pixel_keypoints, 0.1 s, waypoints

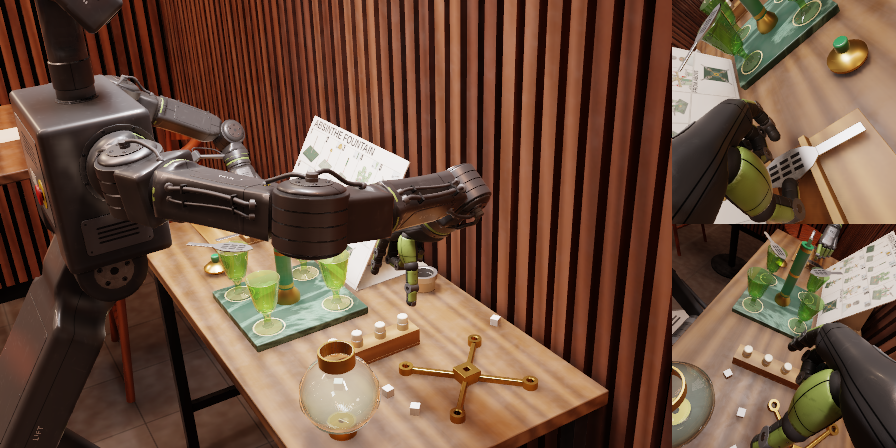R 93 97 1267, -16 93 32, -44 -36 82, 72, tips 15 -12 123, 15 106 123, 6 43 74, -10 40 66, -21 40 59. L -218 -5 1930, 7 90 43, -48 -35 80, 28, tips 16 -17 107, 16 -77 108, 6 -44 74, -10 -40 66, -21 -39 59. Base. Camera 858, -7 -90 -43

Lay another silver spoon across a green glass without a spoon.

R569484500t500501500i501500500m500500501r500500500l500500500 L409444505412506503418515506t500500500i500500500m500500500r500500500l500500500 B500500500
